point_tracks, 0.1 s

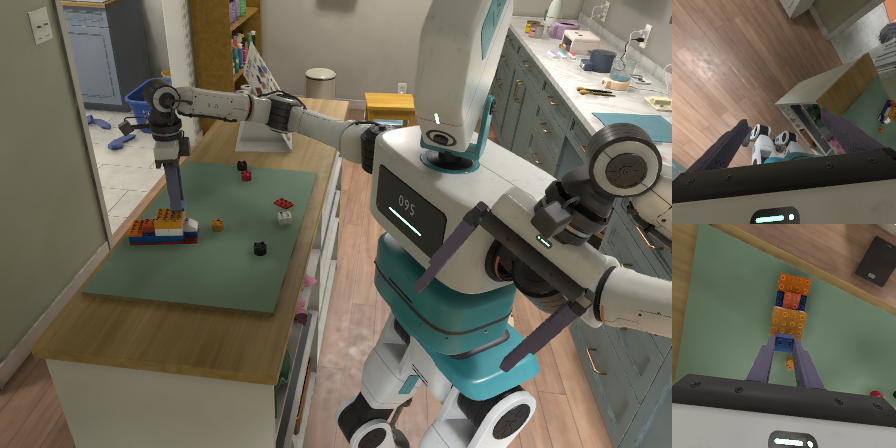R -381 -55 1278, -3 85 53, -15 -53 84, 30. L 162 120 663, -47 71 53, -72 -65 24, 128. Base. Camera 770, 4 -84 -53
0: (169.3, 154.2, 1.214)
1: (175.1, 205.3, 1.257)
2: (177.3, 194.9, 1.299)
10: (528.5, 253.5, 0.600)
11: (420.2, 278.6, 0.681)
12: (512.5, 361.6, 0.645)
base: (0.000, 0.000, 0.000)

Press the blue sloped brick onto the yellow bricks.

0: (166.9, 157.4, 1.219)
1: (172.3, 207.0, 1.266)
2: (174.6, 198.6, 1.300)
10: (528.8, 253.5, 0.600)
11: (420.4, 278.6, 0.681)
12: (512.8, 361.5, 0.645)
